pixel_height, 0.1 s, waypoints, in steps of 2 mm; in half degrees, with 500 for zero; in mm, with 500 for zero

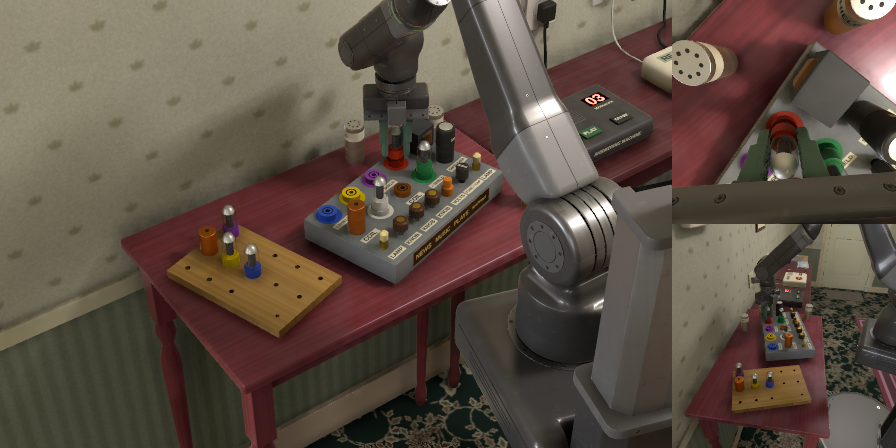R 70 1145 1622, 0 100 0, 100 0 1, 26. Camera 2025, -2 63 78, 100 3 0

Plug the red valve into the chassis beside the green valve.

R394151435500500500491
